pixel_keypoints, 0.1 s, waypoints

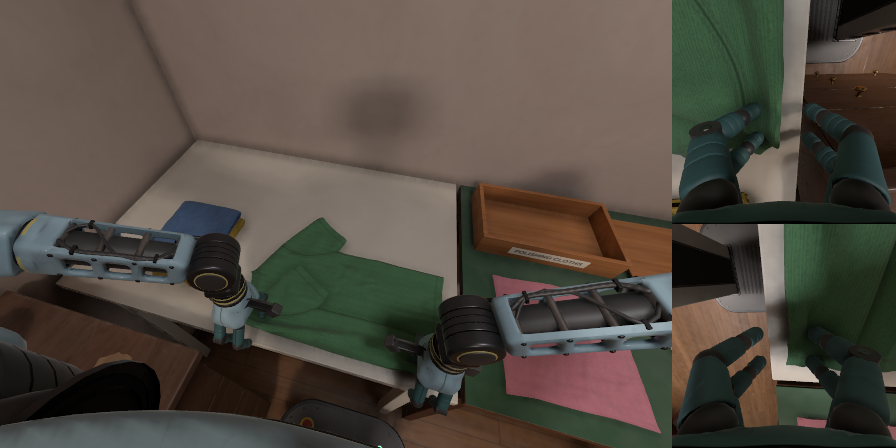R 163 285 503, -2 69 73, 27 -69 67, 45, tips 19 -29 131, 19 33 131, -19 33 131, -19 -29 131. L -185 210 563, -3 69 72, -27 69 -67, 44, tips 18 29 131, 19 -31 131, -19 -32 131, -19 29 131. Base. Head 14 52. Camera 592, 0 -62 -78

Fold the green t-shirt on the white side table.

R610693473588755479589702474t500500500i500495501m500495500r500500500 L393601475401666483416627476t500500500i500500500m500501501r500500500 B500500500 E501500
